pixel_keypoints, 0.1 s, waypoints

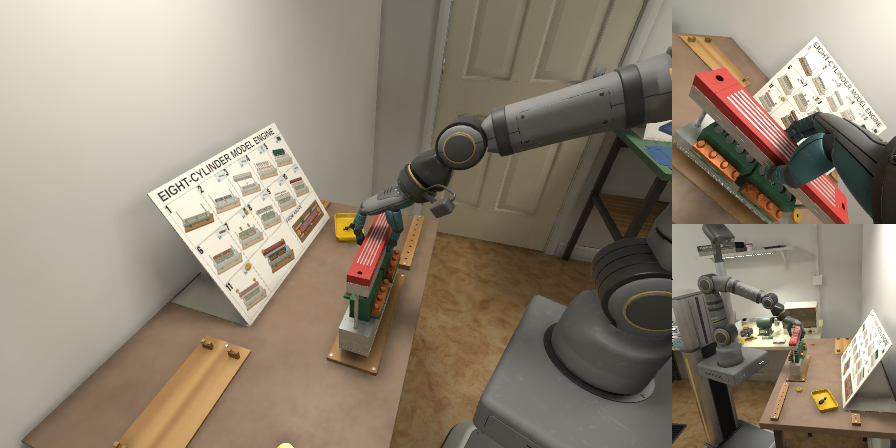R 71 34 586, 0 84 54, -94 -18 29, 28, tips 13 19 104, 20 60 105, 6 60 105. Base. Camera 521, -1 -84 -54

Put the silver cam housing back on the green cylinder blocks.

R543435503548531506529526499t503526491i499487497m499487495 B500500500
